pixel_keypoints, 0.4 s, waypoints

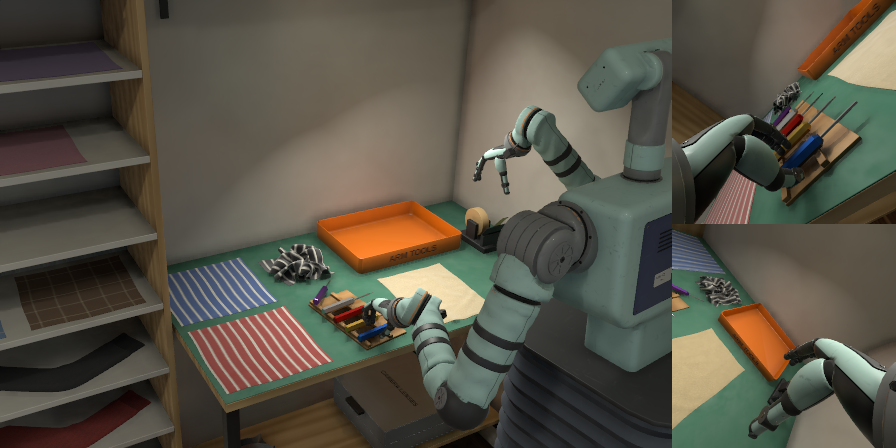R 380 -98 1860, -2 90 44, -59 -37 72, 81, tips 13 -10 103, 18 89 104, 3 90 105. L 93 237 1739, -22 72 66, 55 65 -52, 29, tips 13 -19 104, 18 -60 105, 4 -61 105. Base. Camera 1013, 2 -90 -44

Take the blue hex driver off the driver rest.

R659370500 L553605503545666503533646501t500500500i500500500m500500500
